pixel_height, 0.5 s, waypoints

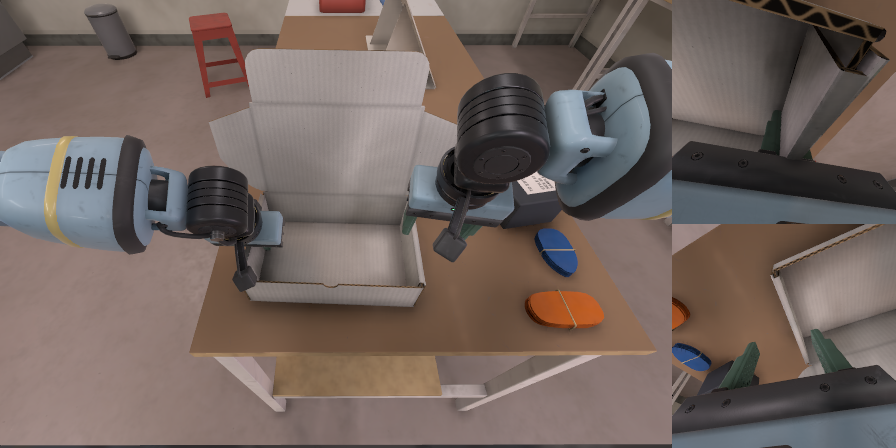R 148 361 276, 2 97 22, -99 -2 17, 70. L -138 466 323, 2 93 36, -100 1 4, 9. Base. Head 0 52. Camera 485, 0 78 62, 100 0 0

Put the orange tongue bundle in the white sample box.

R513251124489577510500 L262244012502500500499 B500500500 E500500
